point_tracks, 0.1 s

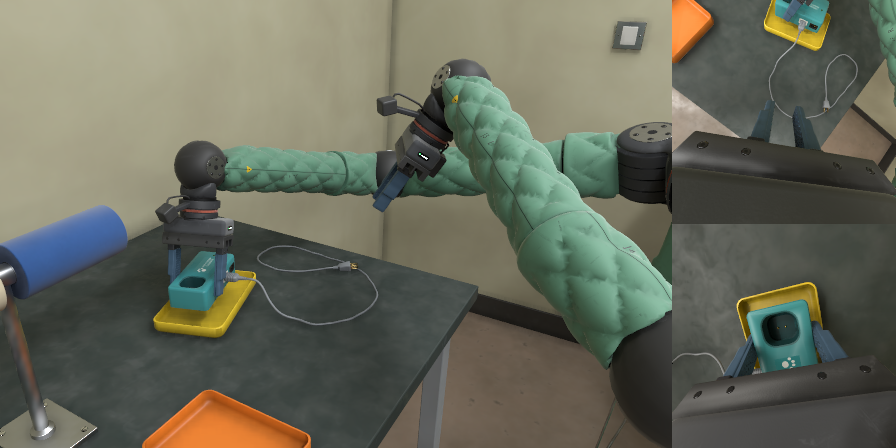R -243 108 962, -6 99 10, -98 -8 17, 70. L 74 -41 895, -53 76 38, 6 -41 91, 27. Camera 556, 0 -91 -41
0: (198.2, 216.8, 0.950)
1: (220.1, 287.7, 0.955)
2: (171.6, 282.7, 0.970)
10: (424.7, 137.4, 0.849)
11: (380.4, 192.5, 0.916)
12: (380.9, 203.2, 0.873)

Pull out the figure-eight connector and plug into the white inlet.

0: (198.2, 218.3, 0.952)
1: (217.3, 288.8, 0.958)
2: (174.4, 284.3, 0.971)
10: (424.5, 137.5, 0.850)
11: (380.3, 192.6, 0.916)
12: (380.8, 203.3, 0.874)
